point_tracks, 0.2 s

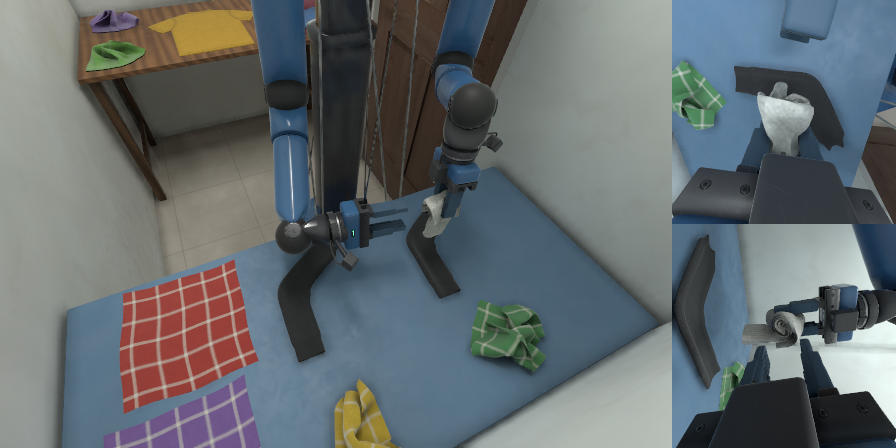R 133 -16 693, 97 -18 15, -5 -76 -64, 39. L 235 -39 714, 1 73 68, -24 -66 71, 31. Base. Camera 1444, 2 -61 -79
0: (343.0, 225.6, 0.675)
1: (397.2, 226.0, 0.712)
2: (399.4, 203.9, 0.674)
10: (456.5, 157.2, 0.632)
11: (437.8, 198.1, 0.732)
12: (448.9, 212.6, 0.696)
base: (0.000, 0.000, 0.000)

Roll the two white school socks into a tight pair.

0: (343.1, 225.5, 0.675)
1: (397.3, 225.8, 0.712)
2: (399.5, 203.8, 0.674)
10: (464.0, 152.6, 0.645)
11: (444.9, 193.6, 0.745)
12: (456.7, 207.6, 0.708)
base: (0.000, 0.000, -0.001)
